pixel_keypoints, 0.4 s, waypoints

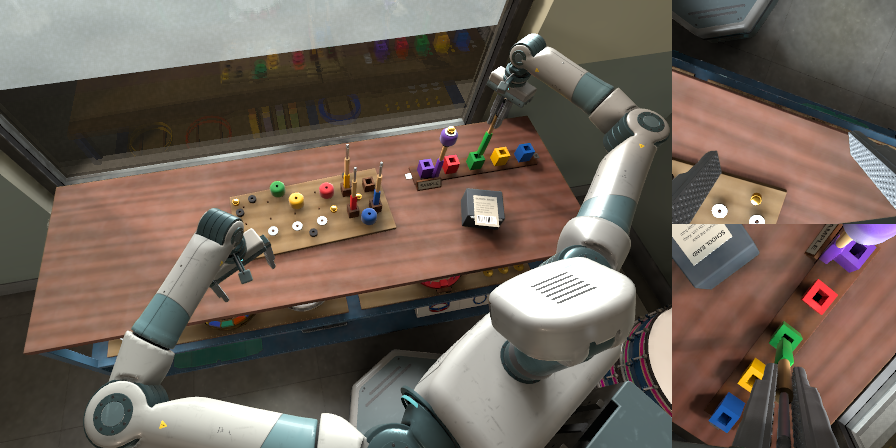R 512 -329 1263, 2 49 87, -64 -66 39, 14. L -221 139 985, 1 49 87, -77 55 -31, 128. Base. Camera 1176, -1 -49 -87

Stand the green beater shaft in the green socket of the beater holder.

R666314522656358522650353518 L401551500387608500436555500 B500500500
